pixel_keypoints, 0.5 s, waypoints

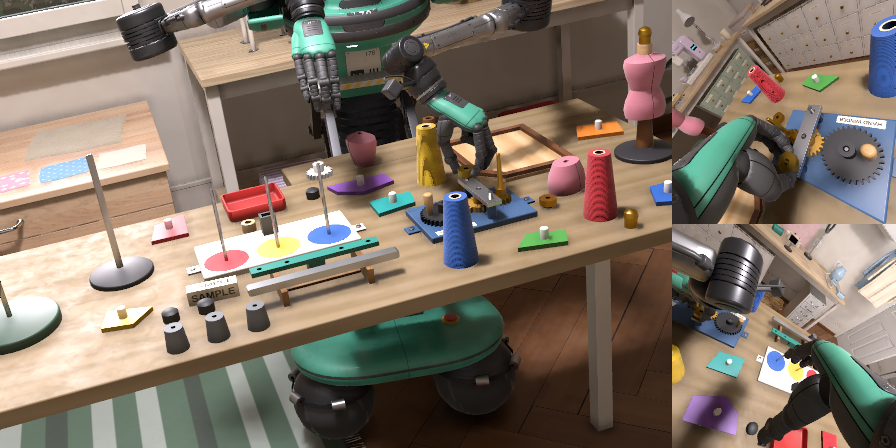R -11 -232 1604, 14 90 41, 10 40 -91, 96, tips 15 -12 123, 21 106 124, 4 106 125, -13 107 122, -28 104 102. L 226 -98 1562, 13 90 42, -89 -8 44, 20, tips 13 -29 124, 24 -64 126, 6 -63 124, -10 -42 56, -22 -42 51. Camera 671, -14 -90 -42

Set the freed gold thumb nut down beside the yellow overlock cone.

R484207500490293500496319500 L621305495620404493634403498t504493499i498506499m501502500r500499499l501501501
